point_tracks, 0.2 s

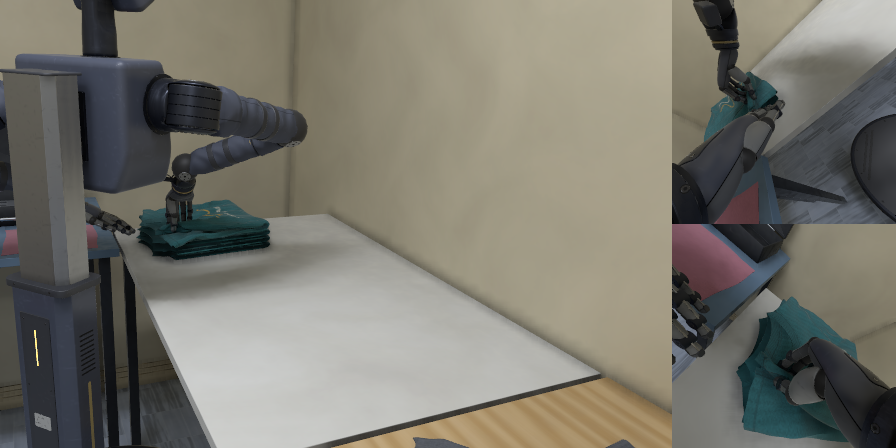R -466 10 1801, -5 96 26, -41 -26 88, 0, tips 19 43 123, 25 59 127, 3 57 126, -13 52 121, -28 52 110. L -656 55 1686, 5 95 30, -93 15 -32, 29, tips 56 -104 75, 26 -142 99, 4 -153 102, -18 -145 97, -39 -121 88. Base. Camera 603, 5 -96 -27
0: (172.6, 185.9, 1.769)
1: (174.1, 227.5, 1.792)
2: (172.9, 225.7, 1.809)
3: (0.019, 0.043, 0.123)
4: (0.025, 0.059, 0.127)
5: (0.003, 0.057, 0.126)
6: (-0.013, 0.052, 0.121)
7: (-0.028, 0.052, 0.110)
10: (84.7, 200.5, 1.650)
11: (82.7, 244.8, 1.678)
12: (101.8, 241.9, 1.694)
13: (0.056, -0.104, 0.075)
14: (0.026, -0.142, 0.099)
15: (0.004, -0.153, 0.102)
16: (-0.018, -0.145, 0.097)
17: (-0.039, -0.121, 0.088)
base: (0.000, 0.000, 0.000)

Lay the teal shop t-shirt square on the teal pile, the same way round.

0: (172.7, 183.3, 1.767)
1: (174.2, 225.0, 1.790)
2: (173.0, 223.2, 1.808)
3: (0.020, 0.072, 0.107)
4: (0.019, 0.035, 0.116)
5: (0.004, 0.046, 0.121)
6: (-0.012, 0.047, 0.119)
14: (0.027, -0.144, 0.096)
17: (-0.040, -0.123, 0.085)
